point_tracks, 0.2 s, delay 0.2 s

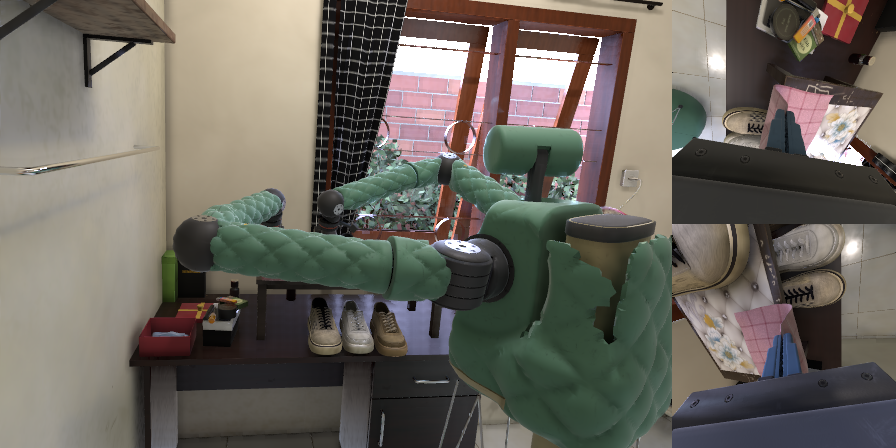R -38 112 1595, -11 85 52, 13 53 -84, 2. L -223 109 1565, -11 85 52, -13 -53 84, 2. Base. Camera 1457, 6 -98 -19
0: (327.3, 226.0, 1.533)
1: (323.5, 254.0, 1.604)
2: (324.2, 257.7, 1.586)
10: (269.5, 225.1, 1.503)
11: (268.2, 253.6, 1.574)
12: (268.3, 257.4, 1.556)
base: (0.000, 0.000, 0.000)

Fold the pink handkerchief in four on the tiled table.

0: (322.3, 221.1, 1.668)
1: (320.4, 253.5, 1.695)
2: (321.1, 254.7, 1.675)
10: (269.5, 219.9, 1.639)
11: (268.3, 253.0, 1.664)
12: (268.4, 254.1, 1.644)
base: (0.000, 0.000, 0.001)
